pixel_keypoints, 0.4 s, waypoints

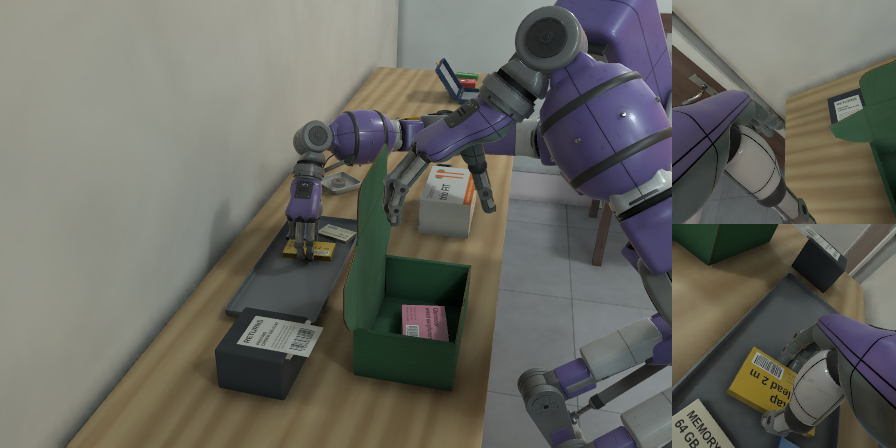R -54 46 1427, 0 89 46, -19 45 -87, 53, tips 15 13 125, 24 81 125, 7 81 125, -10 40 60. L 126 -21 834, 1 89 46, 100 -5 7, 96, tips 15 12 123, 21 -106 124, 4 -106 125, -13 -107 122. Base. Camera 720, -1 -89 -46

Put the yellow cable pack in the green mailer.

R472445496477515491470535500t501511499i500494499m500494499r500502496 B499500500
